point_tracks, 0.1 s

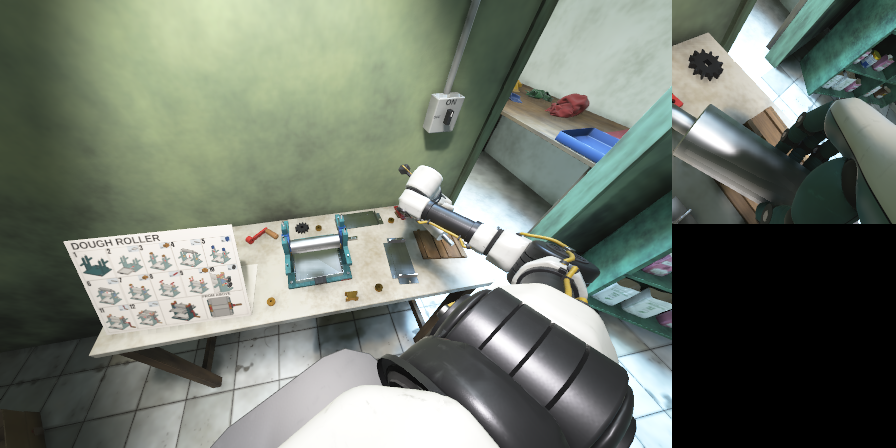R 318 -22 781, -1 67 74, 90 -31 30, 41, tips 16 18 125, 21 75 126, 4 75 126, -12 74 122, -27 70 109. Base. Head -34 47. Camera 720, 0 -68 -73
0: (439.2, 189.6, 0.692)
1: (419.8, 219.3, 0.772)
2: (433.7, 213.9, 0.790)
3: (0.016, 0.018, 0.125)
4: (0.021, 0.075, 0.126)
5: (0.004, 0.075, 0.126)
6: (-0.012, 0.074, 0.122)
7: (-0.027, 0.070, 0.109)
base: (0.000, 0.000, 0.000)
head: (-0.594, 0.820)

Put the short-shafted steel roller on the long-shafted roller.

0: (425.4, 184.1, 0.670)
1: (409.1, 215.2, 0.751)
2: (418.4, 209.6, 0.769)
3: (0.016, 0.051, 0.115)
4: (0.020, 0.056, 0.121)
5: (0.004, 0.063, 0.122)
6: (-0.012, 0.069, 0.121)
head: (-0.592, 0.819)
